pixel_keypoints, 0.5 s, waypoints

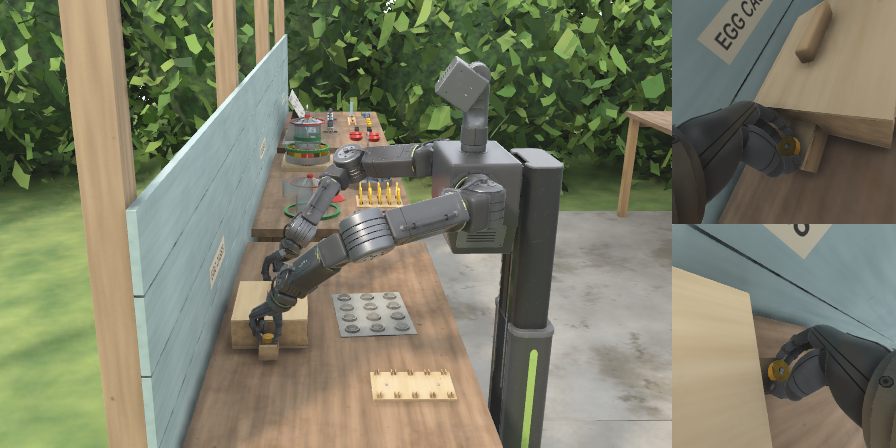R -180 172 2077, -1 95 32, -78 -21 60, 31, tips 13 18 104, 20 61 106, 5 61 105, -8 33 56, -18 33 50. L -168 278 1760, 0 95 32, 82 18 -55, 26, tips 14 -19 104, 21 -57 105, 2 -57 104, -8 -34 52, -18 -33 47. Base. Camera 882, 0 -95 -32

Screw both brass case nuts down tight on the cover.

R437529500443589501433584499t500500500i500500500m500500500r500500500l500500500 L430600500442663513422670487t498500501i499498501m502498501r500500503l500500503 B500500500
